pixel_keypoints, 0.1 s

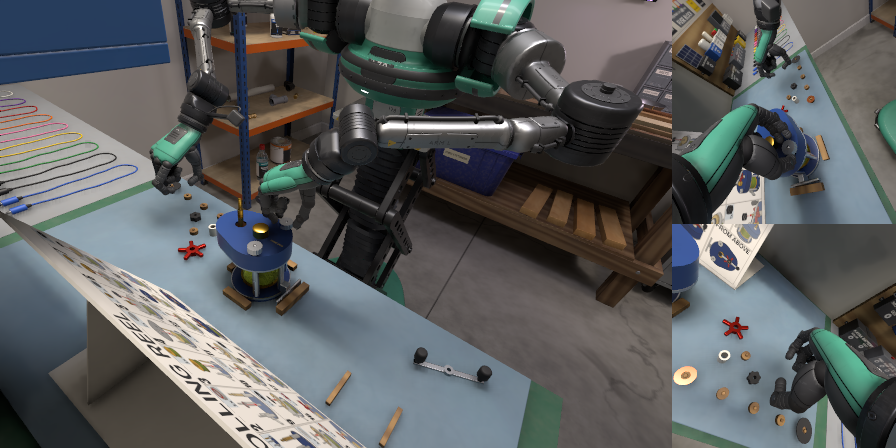R -336 -74 743, -13 79 60, -56 44 -70, 19, tips 17 24 106, 17 71 107, 7 43 74, -10 40 66, -21 39 59. L -87 -10 605, -14 78 61, 91 35 -24, 25, tips 15 -27 124, 23 -67 125, 6 -67 125, -10 -40 64, -21 -39 57. Base. Camera 525, 12 -79 -60

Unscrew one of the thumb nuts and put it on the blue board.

R338371500353445497339452503t500501501i500500500m500500500r500500500l500500500 L454403502459503489443480517t500500500i500500500m500500500r500500501l500500501 B500500500
